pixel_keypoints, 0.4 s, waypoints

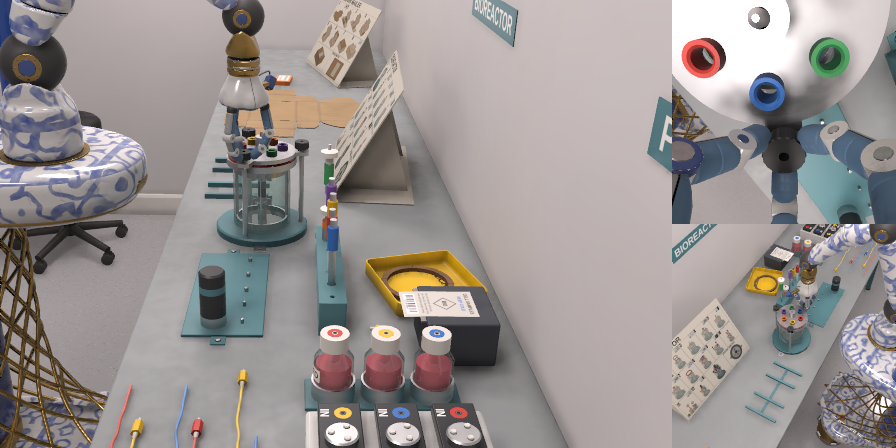R -174 -138 1450, -5 91 41, 53 37 -76, 21, tips 0 -18 146, 16 10 146, -16 10 146. Base. Camera 668, 3 -91 -41

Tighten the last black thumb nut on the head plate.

R407298500411388496404393502t500512494i484491492m515490492 B500500500
